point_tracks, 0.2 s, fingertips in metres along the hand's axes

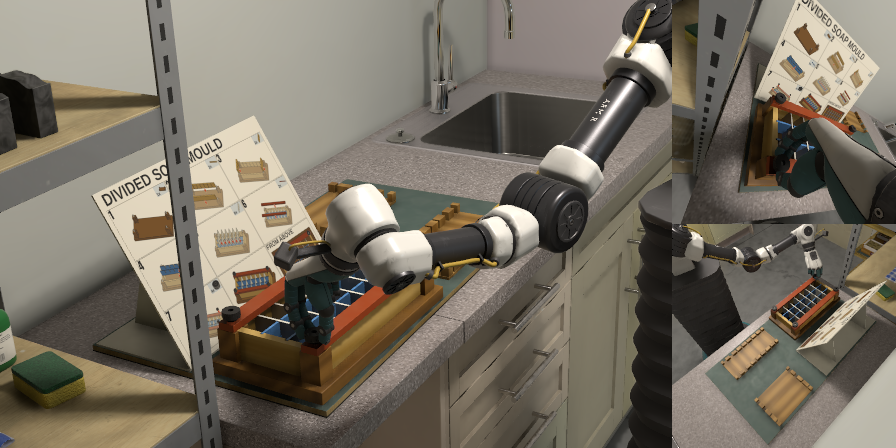R -32 148 1464, 5 92 38, -57 -29 77, 16, tips 8 30 123, 24 60 124, 7 63 124, -10 43 56, -22 41 51. Base. Camera 815, -6 -92 -39
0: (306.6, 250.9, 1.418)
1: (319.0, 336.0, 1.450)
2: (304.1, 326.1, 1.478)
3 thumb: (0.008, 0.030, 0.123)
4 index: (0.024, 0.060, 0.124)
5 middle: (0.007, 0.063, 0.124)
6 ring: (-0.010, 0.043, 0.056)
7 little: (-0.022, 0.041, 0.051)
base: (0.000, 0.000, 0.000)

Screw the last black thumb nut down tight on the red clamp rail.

0: (307.4, 251.8, 1.421)
1: (316.7, 334.6, 1.459)
2: (309.1, 328.2, 1.477)
3 thumb: (0.022, 0.053, 0.115)
4 index: (0.022, 0.052, 0.122)
5 middle: (0.006, 0.053, 0.120)
7 little: (-0.021, 0.041, 0.051)
